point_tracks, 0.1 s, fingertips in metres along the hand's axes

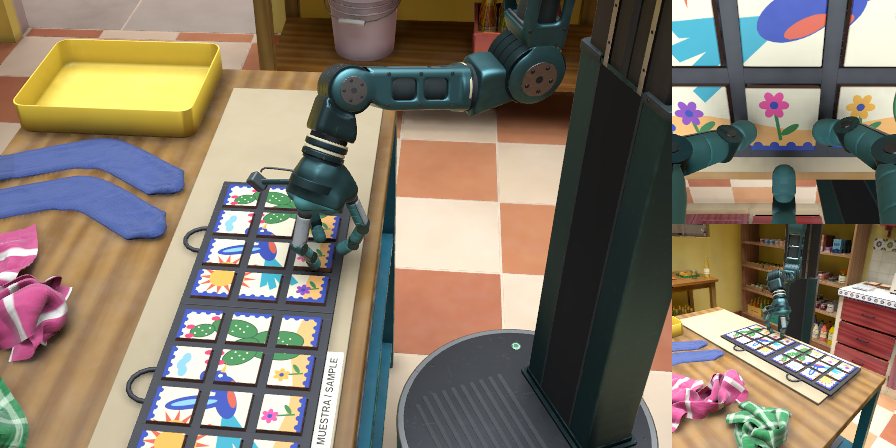R -11 34 1268, 8 77 63, 60 -54 59, 41, tips 0 -33 152, 29 17 153, -17 10 148. Base. Camera 879, -3 -77 -64
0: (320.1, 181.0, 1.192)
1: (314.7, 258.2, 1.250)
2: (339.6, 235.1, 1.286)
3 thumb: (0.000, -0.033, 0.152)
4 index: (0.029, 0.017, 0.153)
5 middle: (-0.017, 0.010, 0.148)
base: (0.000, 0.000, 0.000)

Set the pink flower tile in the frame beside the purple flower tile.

0: (320.4, 182.6, 1.193)
1: (317.8, 256.7, 1.256)
2: (336.5, 239.3, 1.283)
3 thumb: (0.000, -0.023, 0.150)
4 index: (0.016, 0.009, 0.148)
5 middle: (-0.017, 0.009, 0.148)
